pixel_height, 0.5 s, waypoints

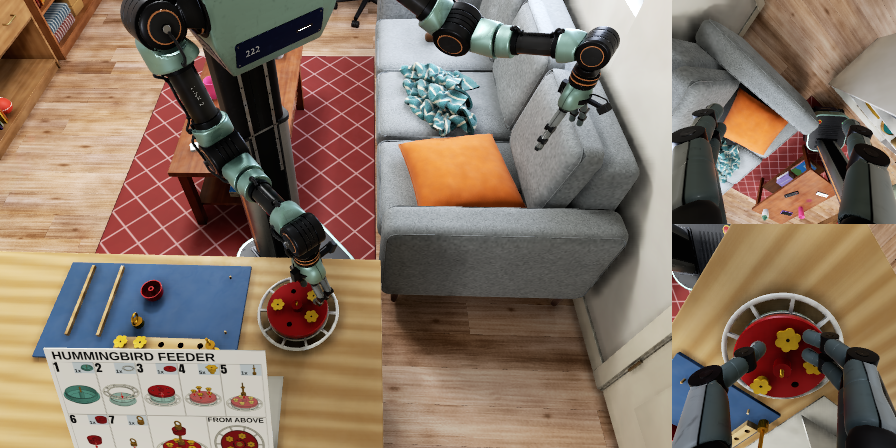R -87 1026 563, 0 100 0, 70 0 -71, 40, tips 0 -29 145, 12 28 147, -12 28 147. L 537 837 898, 0 100 0, -79 0 -61, 126, tips 0 75 145, 12 -74 147, -12 -74 147. Base. Camera 1111, -2 80 60, 100 3 0

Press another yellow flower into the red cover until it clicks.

R305284078500500500501t500500500i500501500m500500500 L558131274500500500500 B500500500
